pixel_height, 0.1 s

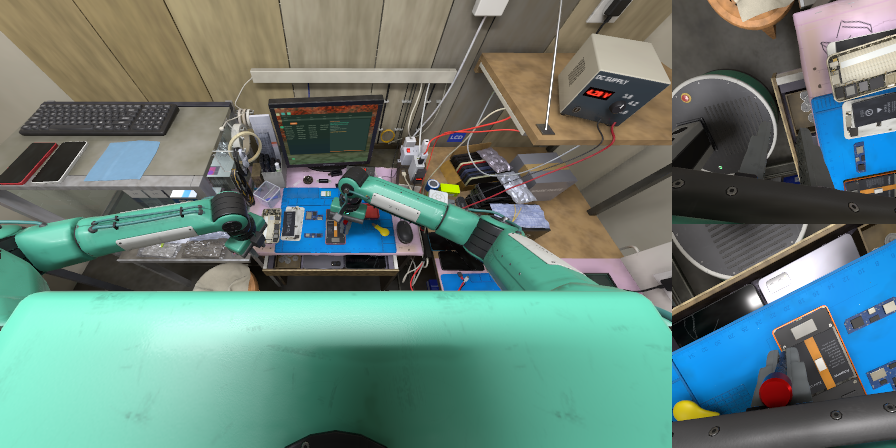R 32 698 375, -9 97 -21, -96 -3 28, 6. L -237 631 272, 0 100 0, 41 0 91, 26. Base. Head 0 60. Camera 766, 0 87 50, 100 0 0

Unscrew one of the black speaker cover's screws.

R345229066499557501494 L257248134 B500500500
